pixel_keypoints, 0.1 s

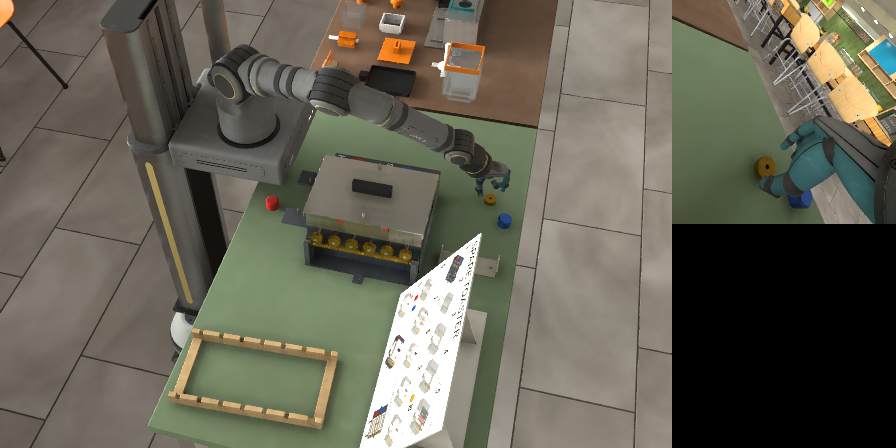R 373 -81 1898, 3 64 77, 97 -22 14, 28, tips 13 11 104, 13 67 105, 5 37 63. Base. Camera 1458, -3 -64 -77

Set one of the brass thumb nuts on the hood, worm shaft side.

R660398501644454501663447501t500499500i500500500m500500500 B500500500
